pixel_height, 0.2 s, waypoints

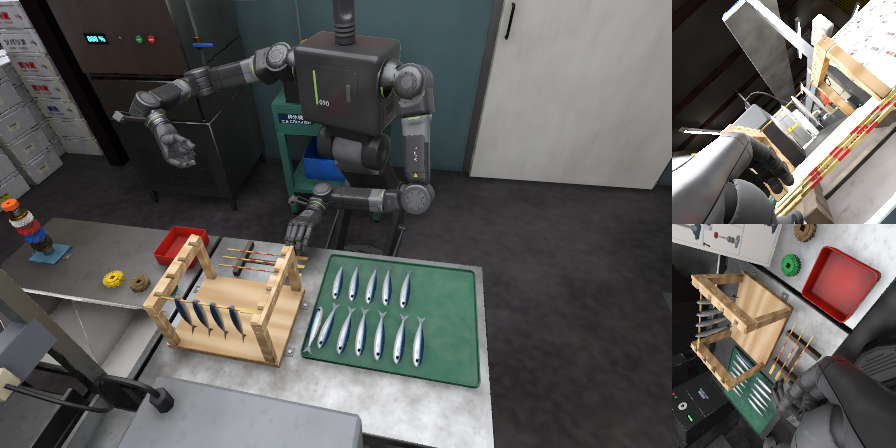R -444 566 923, 89 -5 -46, -14 92 -36, 16, tips 15 25 124, 15 69 125, 7 43 74, -10 40 66, -22 39 59. L -179 839 790, -20 64 -74, 33 76 56, 25, tips 15 -27 124, 21 -67 126, 4 -67 125, -12 -67 121, -27 -69 110. Base. Camera 876, -4 68 73, 100 7 0

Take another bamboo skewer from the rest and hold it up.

R190153310500500500499t500500500i500500500m500500500r500500500l500500500 L293254029500500500501t500500500m500500500r500500500l500500500 B500500500
